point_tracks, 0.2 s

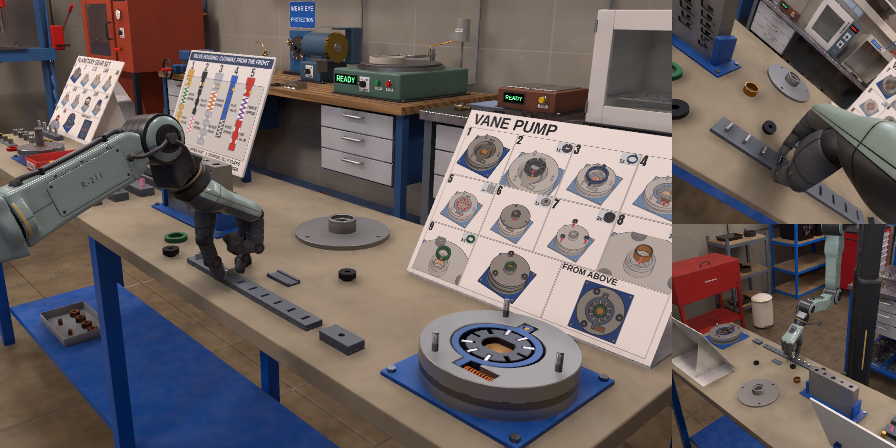R -176 70 1082, 0 95 31, 76 -20 61, 9, tips 19 36 149, 21 76 150, 8 52 89, -13 48 79. Base. Camera 430, 0 -95 -31
0: (224.7, 195.1, 1.044)
1: (221.1, 267.3, 1.073)
2: (236.4, 263.0, 1.090)
3: (0.019, 0.036, 0.149)
4: (0.021, 0.076, 0.150)
5: (0.008, 0.052, 0.089)
6: (-0.013, 0.048, 0.079)
base: (0.000, 0.000, 0.000)

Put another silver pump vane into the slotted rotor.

0: (224.7, 195.5, 1.044)
1: (222.1, 267.3, 1.074)
2: (235.3, 263.6, 1.089)
3: (0.020, 0.040, 0.149)
4: (0.021, 0.072, 0.150)
